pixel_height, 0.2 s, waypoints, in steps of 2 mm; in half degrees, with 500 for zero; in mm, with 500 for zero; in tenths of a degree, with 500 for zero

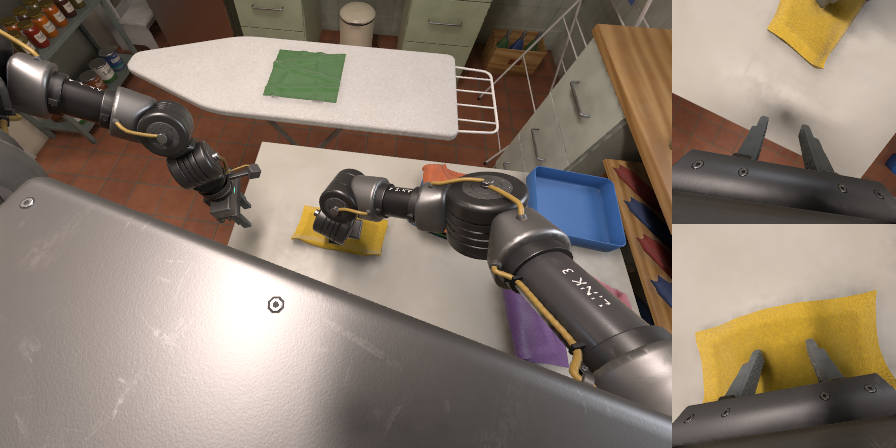R 14 729 342, 8 93 37, 98 0 -21, 60. L -228 649 344, 18 98 2, 14 0 -99, 44. Base. Camera 1530, 0 90 44, 100 0 0

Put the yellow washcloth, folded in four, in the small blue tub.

R340228399500500500501 L245213441 B500500500
